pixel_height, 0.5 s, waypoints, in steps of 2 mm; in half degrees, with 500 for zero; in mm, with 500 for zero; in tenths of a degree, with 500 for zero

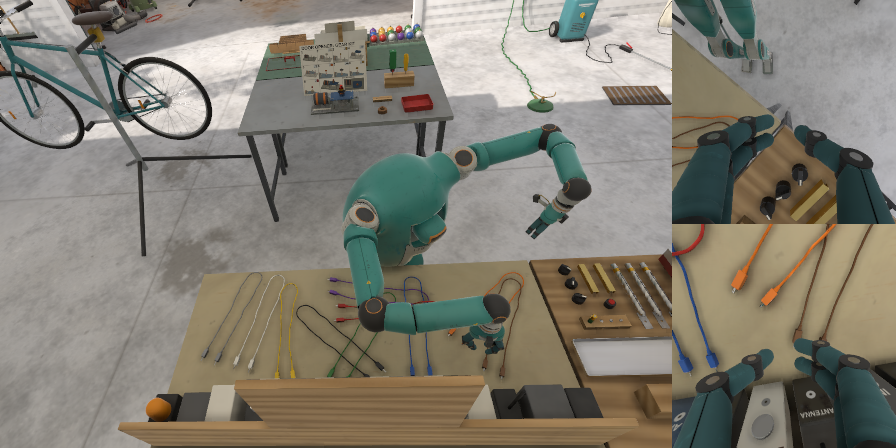R 329 1081 448, 5 100 0, 99 -5 -13, 22, tips 0 -20 146, 12 19 147, -12 19 147. L 621 1043 849, -17 97 15, 80 5 60, 22, tips 0 20 145, 12 -19 146, -12 -19 146. Base. Camera 2038, -7 74 67, 100 10 0

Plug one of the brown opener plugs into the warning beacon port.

R508355460489535502500t500500500i500500500m500500500 L535230497500500500501t500500500i500500500m500500500 B500500500
